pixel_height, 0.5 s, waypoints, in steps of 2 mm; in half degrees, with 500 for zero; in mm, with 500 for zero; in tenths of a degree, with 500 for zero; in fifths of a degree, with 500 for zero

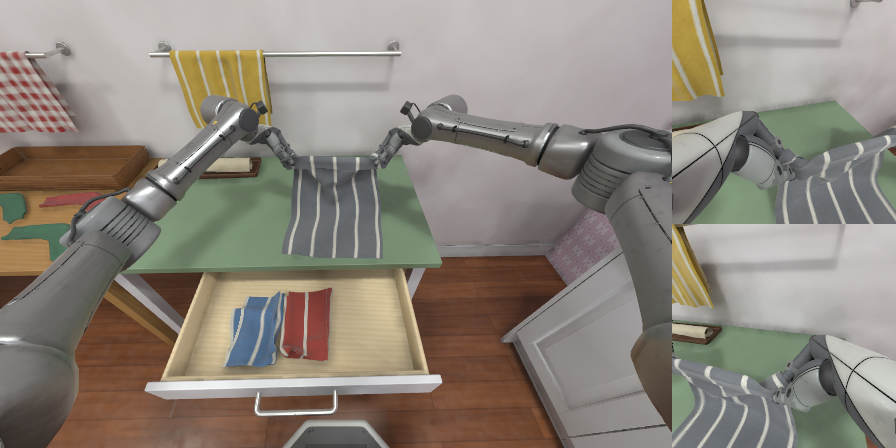R 129 425 682, -58 80 -14, 0 17 99, 0, tips 17 42 135, 25 56 136, 6 52 136, -12 51 132. L -138 425 684, 57 81 -14, -1 -17 -99, 0, tips 17 -41 135, 26 -52 135, 6 -53 137, -12 -51 131. Base. Head 0 46. Camera 1426, 0 72 69, 100 0 0

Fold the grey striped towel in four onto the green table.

R376160496500500500500t503525490i497486494m499493496 L291159497500499500501t503475490i496512495m499509495r500499500 B500500500
